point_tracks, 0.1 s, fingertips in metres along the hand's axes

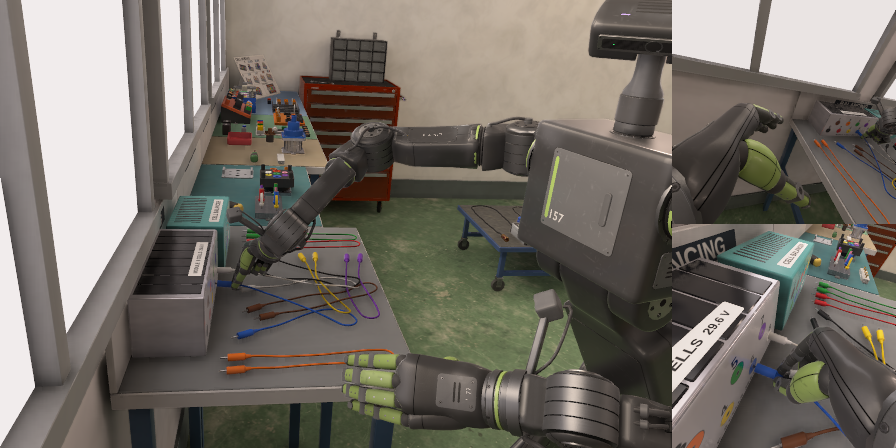R -218 127 1205, -50 82 26, -13 -37 92, 0, tips 15 39 124, 16 56 126, 7 45 64, -10 42 57, -22 41 52. L 74 182 683, -34 19 92, 93 20 30, 96, tips 15 12 123, 21 -106 124, 4 -106 125, -13 -107 122, -28 -104 102. Base. Camera 602, 6 -93 -36
0: (260.7, 236.0, 1.174)
1: (234.7, 283.2, 1.196)
2: (235.1, 278.9, 1.214)
3 thumb: (0.015, 0.039, 0.124)
4 index: (0.016, 0.056, 0.126)
5 middle: (0.007, 0.045, 0.064)
6 ring: (-0.010, 0.042, 0.057)
7 little: (-0.022, 0.041, 0.052)
10: (445.2, 376.8, 0.572)
11: (436.1, 375.6, 0.700)
12: (351.4, 364.7, 0.665)
13 thumb: (0.015, 0.012, 0.123)
14 index: (0.021, -0.106, 0.124)
15 middle: (0.004, -0.106, 0.125)
16 ring: (-0.013, -0.107, 0.122)
17 little: (-0.028, -0.104, 0.102)
base: (0.000, 0.000, 0.000)

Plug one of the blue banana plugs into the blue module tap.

0: (260.5, 236.5, 1.175)
1: (234.7, 283.7, 1.196)
2: (235.0, 279.4, 1.215)
3 thumb: (0.015, 0.037, 0.124)
4 index: (0.016, 0.057, 0.125)
5 middle: (0.007, 0.043, 0.069)
6 ring: (-0.010, 0.041, 0.060)
7 little: (-0.021, 0.040, 0.055)
10: (444.9, 376.5, 0.572)
11: (435.9, 375.5, 0.700)
12: (351.2, 364.6, 0.666)
